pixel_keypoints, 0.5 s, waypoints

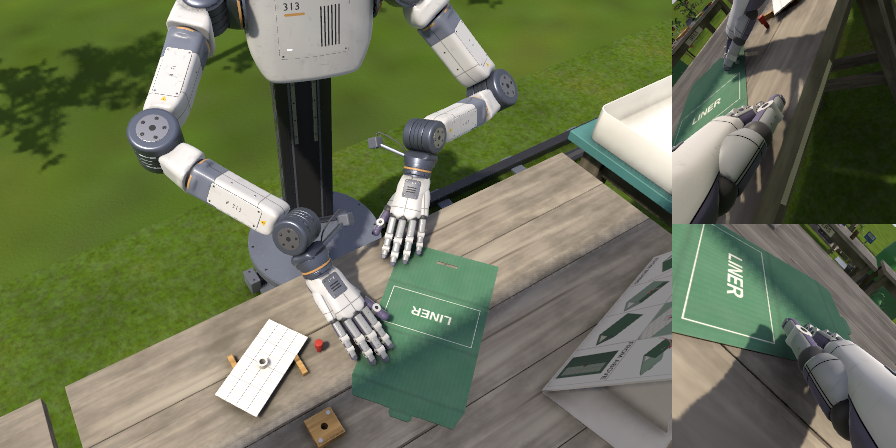R 25 197 1104, 8 73 68, 66 47 -58, 32, tips 56 104 74, 27 144 96, 3 156 98, -17 145 97, -40 122 85. L 138 22 1260, -2 74 67, 28 -64 71, 30, tips 55 -104 74, 27 -142 99, 6 -155 100, -17 -146 96, -39 -121 88. Base. Camera 923, -1 -67 -74

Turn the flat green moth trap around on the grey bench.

R510551543505603539521622543t500500500i500499500m503496505r499499502l500500500 L611446510602499508604518511t500500500i500498497m497503504r500502502l500499498 B500501500
